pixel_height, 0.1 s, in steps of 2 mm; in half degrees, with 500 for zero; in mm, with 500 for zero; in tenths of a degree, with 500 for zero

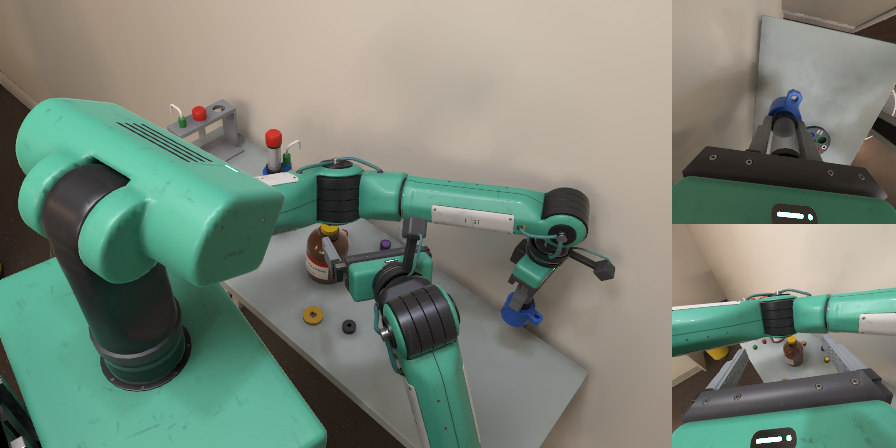R 83 625 556, -24 35 91, 97 0 25, 110. L 386 805 595, 0 100 0, -68 0 -74, 35. Base. Camera 1768, 4 73 68, 100 -6 0

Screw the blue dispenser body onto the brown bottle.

R365239572500500500500 L522296482500500500467 B500500500
